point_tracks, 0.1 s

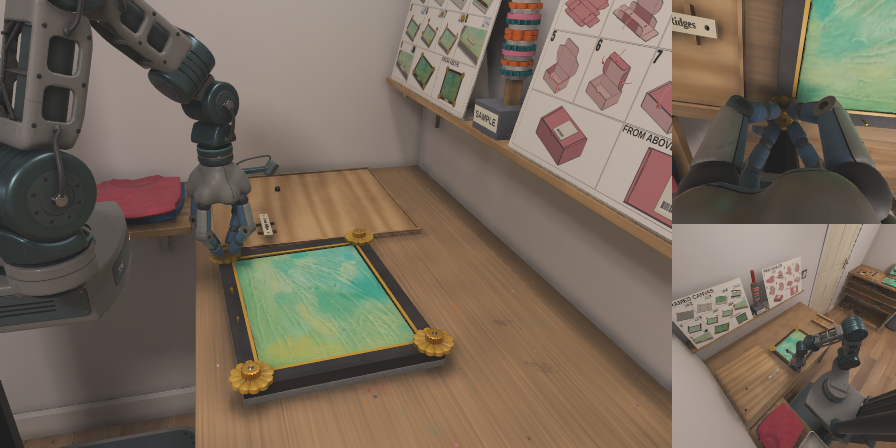R -205 36 976, 0 90 44, -39 40 -83, 20, tips 0 -20 156, 19 0 157, 0 19 157, -20 0 157. Base. Camera 520, 1 -90 -44
0: (217.2, 181.5, 0.923)
1: (229.2, 237.9, 0.992)
2: (217.1, 247.3, 0.959)
3: (0.000, -0.020, 0.156)
4: (0.019, 0.000, 0.157)
5: (0.000, 0.019, 0.157)
6: (-0.020, 0.000, 0.157)
base: (0.000, 0.000, 0.000)

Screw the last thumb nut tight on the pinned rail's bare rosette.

0: (217.3, 182.0, 0.924)
1: (227.3, 239.9, 0.987)
2: (219.2, 246.1, 0.965)
3: (0.000, -0.018, 0.155)
4: (0.017, 0.000, 0.156)
5: (0.001, 0.017, 0.155)
6: (-0.017, 0.000, 0.155)
